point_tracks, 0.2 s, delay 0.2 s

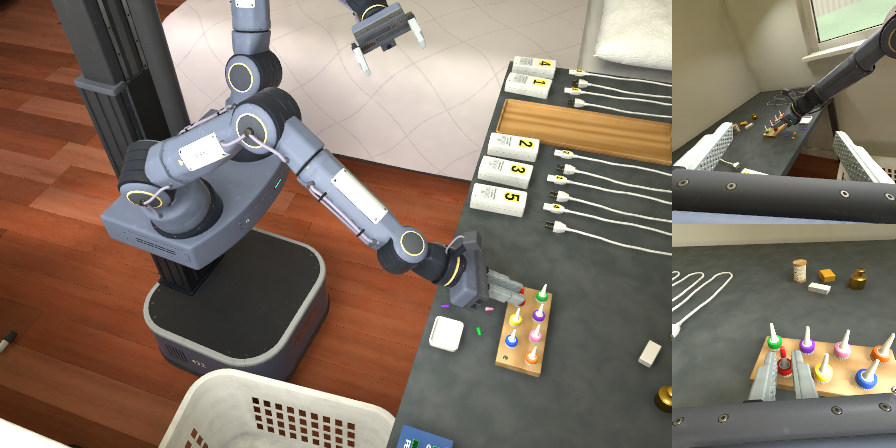R 314 121 999, 91 34 22, -11 72 -68, 15. L 115 -337 1139, 21 77 -61, -89 41 21, 110. Camera 864, -6 -69 -72
0: (454.8, 269.6, 0.973)
1: (513.0, 283.8, 1.011)
2: (515.1, 300.0, 0.987)
10: (376.8, 21.1, 1.211)
11: (363.2, 69.5, 1.152)
12: (422.2, 38.7, 1.125)

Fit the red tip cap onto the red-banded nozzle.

0: (453.5, 267.3, 0.969)
1: (511.8, 281.8, 1.008)
2: (514.0, 297.9, 0.984)
10: (376.6, 21.1, 1.211)
11: (363.0, 69.4, 1.152)
12: (422.0, 38.6, 1.125)
